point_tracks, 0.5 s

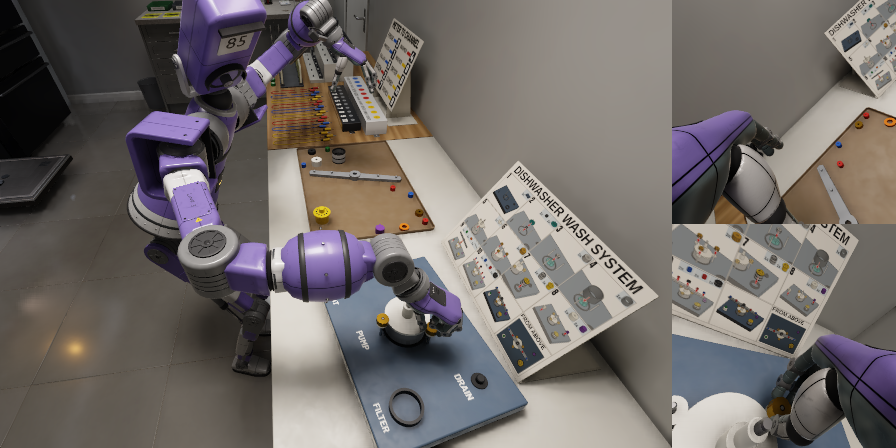R 195 207 706, 0 75 66, 98 12 -14, 16, tips 15 31 124, 24 61 125, 6 62 125, -10 42 56. L 50 -413 1060, 1 75 66, -100 -6 7, 96, tips 15 12 123, 21 -106 124, 4 -106 125, -13 -107 122. Base. Camera 730, -1 -75 -66
0: (443.5, 288.3, 0.626)
1: (422.5, 323.9, 0.708)
2: (440.7, 326.7, 0.703)
3: (0.015, 0.031, 0.124)
4: (0.024, 0.061, 0.125)
5: (0.006, 0.062, 0.125)
6: (-0.010, 0.042, 0.056)
10: (352.5, 44.3, 0.980)
11: (332.4, 86.7, 1.064)
12: (370.5, 87.8, 1.056)
13: (0.015, 0.012, 0.123)
14: (0.021, -0.106, 0.124)
15: (0.004, -0.106, 0.125)
16: (-0.013, -0.107, 0.122)
base: (0.000, 0.000, 0.000)

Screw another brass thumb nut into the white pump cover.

0: (444.0, 288.7, 0.625)
1: (426.8, 325.4, 0.706)
2: (437.4, 325.8, 0.705)
3: (0.015, 0.050, 0.117)
4: (0.023, 0.053, 0.122)
5: (0.006, 0.052, 0.121)
10: (352.6, 44.4, 0.980)
11: (332.5, 86.8, 1.064)
12: (370.7, 87.9, 1.056)
